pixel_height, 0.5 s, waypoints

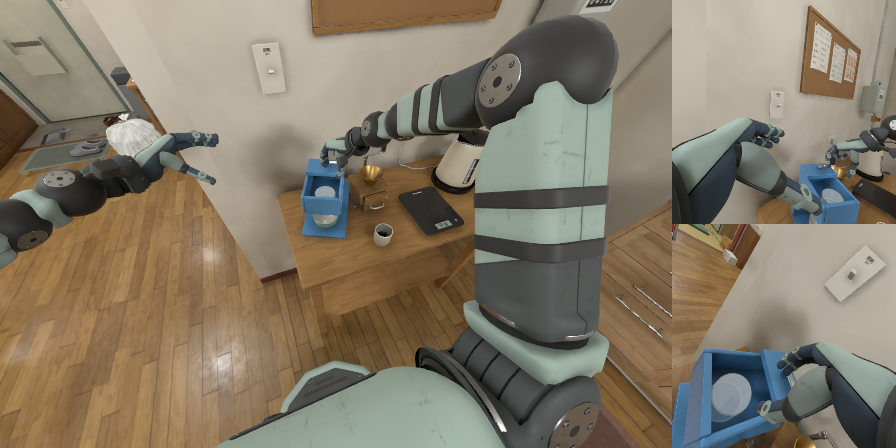R -11 407 518, -18 98 4, -60 -14 78, 47, tips 13 8 105, 20 68 105, 5 69 105, -8 34 55. L -247 272 377, 85 45 27, 12 33 -94, 81, tips 13 10 103, 18 -89 104, 3 -89 105, -11 -90 102. Camera 670, 0 79 61, 100 0 0

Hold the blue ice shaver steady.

R341156287505530530485t499508499i499495500m500494499r500500500 L238184328541508514500
